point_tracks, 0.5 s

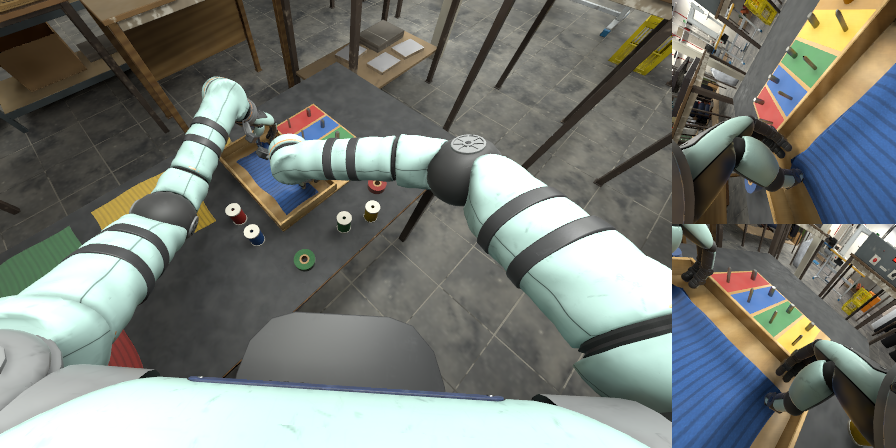R -73 -114 654, -23 42 88, 63 -62 46, 26, tips 13 20 105, 18 59 105, 3 59 105. L -209 -246 720, -24 42 88, -63 62 -47, 27, tips 12 -20 105, 18 -59 105, 3 -59 105. Base. Camera 583, -1 -44 -90
0: (315.0, 150.0, 0.549)
1: (301.8, 185.2, 0.644)
2: (313.6, 175.8, 0.665)
3: (0.013, 0.020, 0.105)
4: (0.018, 0.059, 0.105)
5: (0.003, 0.059, 0.105)
10: (263.3, 105.2, 0.615)
11: (257.9, 143.3, 0.709)
12: (270.0, 136.0, 0.731)
13: (0.012, -0.020, 0.105)
14: (0.018, -0.059, 0.105)
15: (0.003, -0.059, 0.105)
base: (0.000, 0.000, 0.000)

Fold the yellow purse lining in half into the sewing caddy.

0: (308.4, 131.1, 0.492)
1: (294.9, 172.9, 0.586)
2: (308.1, 163.0, 0.608)
3: (0.012, 0.019, 0.104)
4: (0.018, 0.059, 0.106)
5: (0.003, 0.059, 0.106)
10: (252.4, 84.0, 0.558)
11: (248.1, 128.5, 0.652)
12: (261.6, 121.1, 0.674)
14: (0.017, -0.060, 0.105)
